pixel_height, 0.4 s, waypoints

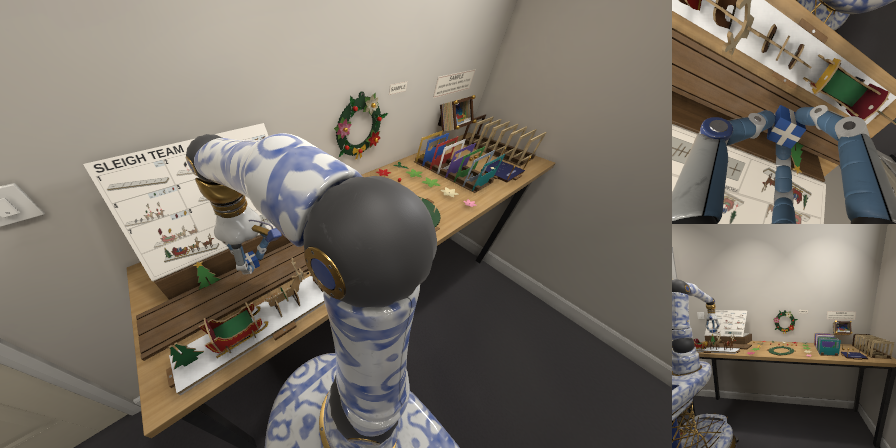R -196 438 365, 0 100 1, -81 1 -58, 28, tips 0 -19 145, 21 11 146, -21 11 146. Base. Head -38 42. Camera 613, 0 67 74, 100 0 0

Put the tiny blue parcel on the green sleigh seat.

R225299152499500500485t500503500i492498497m507498497 B500500500
